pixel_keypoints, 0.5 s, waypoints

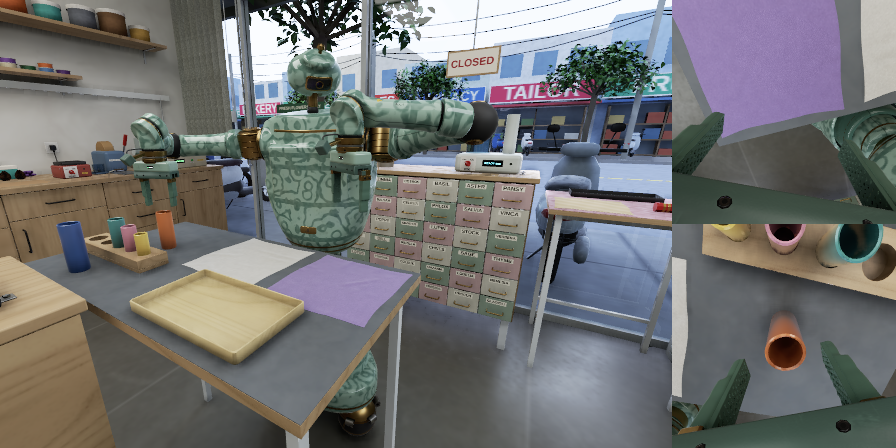R -530 -67 948, -1 96 29, -99 -4 9, 69. L 32 -53 761, 0 96 28, -50 -25 83, 110. Base. Camera 346, -1 -96 -28

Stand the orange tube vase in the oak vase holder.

R322435520342493519315491519 L513391500 B500500500
